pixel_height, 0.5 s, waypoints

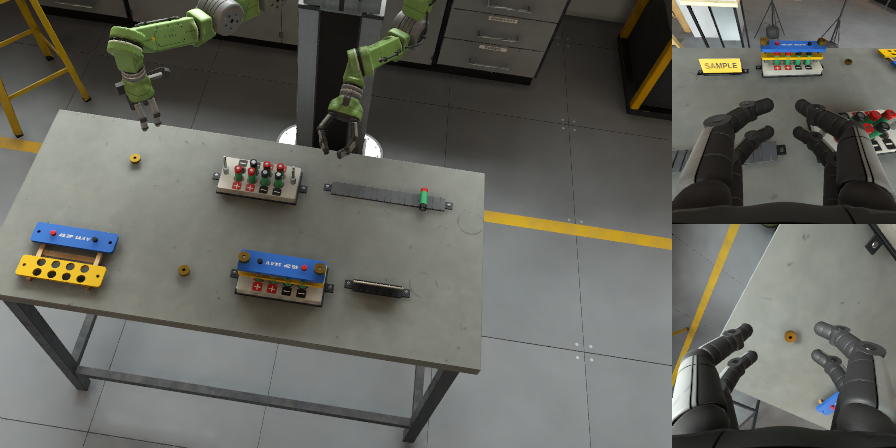R -434 1392 1215, 0 100 0, 50 0 -87, 68, tips 18 -42 146, 18 42 147, -18 42 147, -18 -42 147. L 83 1389 1113, -26 48 -84, -96 -4 27, 23, tips 18 20 146, 18 -19 146, -18 -20 146, -18 19 146. Base. Camera 1548, 5 84 53, 100 -6 0

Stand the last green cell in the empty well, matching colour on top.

R144113155500500500499t500500499i500500500m500500500r500500500 L384166139564493483499t500499500i500500500m500500500r500500500 B500500500
